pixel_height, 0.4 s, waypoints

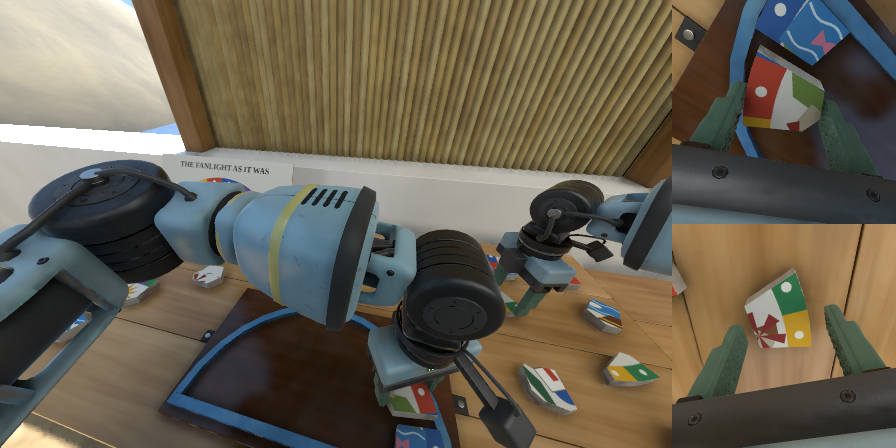R 356 376 306, 0 100 0, 1 0 -100, 65. L 95 357 134, 0 100 0, -97 0 -23, 60. Base. Camera 426, 0 55 84, 100 0 0

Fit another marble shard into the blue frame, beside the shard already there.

R508294050 L408387065500502500477 B500500500
